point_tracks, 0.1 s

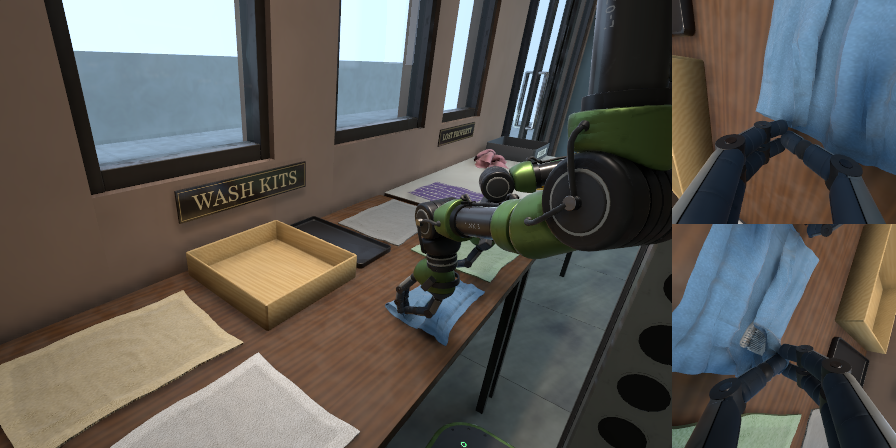R 286 101 971, -66 67 34, -74 -65 -15, 0, tips 0 -6 145, 12 4 146, -12 3 147. L 159 188 837, -40 68 62, 66 68 -31, 0, tips 0 5 142, 12 -5 147, -12 -4 147. Base. Camera 546, 4 -91 -41
0: (481.0, 230.9, 0.930)
1: (447.3, 264.0, 0.972)
2: (441.9, 259.2, 0.969)
3: (0.000, -0.006, 0.145)
4: (0.012, 0.004, 0.146)
5: (-0.012, 0.003, 0.147)
10: (436.0, 275.0, 0.763)
11: (409.0, 309.8, 0.834)
12: (402.6, 303.1, 0.840)
13: (0.000, 0.005, 0.142)
14: (0.012, -0.005, 0.147)
15: (-0.012, -0.004, 0.147)
base: (0.000, 0.000, 0.000)

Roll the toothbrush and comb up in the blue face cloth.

3: (0.000, 0.022, 0.126)
4: (0.012, -0.019, 0.133)
5: (-0.012, -0.021, 0.133)
10: (435.8, 273.1, 0.765)
11: (409.9, 308.7, 0.836)
12: (403.3, 302.1, 0.842)
13: (0.000, 0.011, 0.143)
14: (0.012, -0.008, 0.147)
15: (-0.012, -0.009, 0.147)
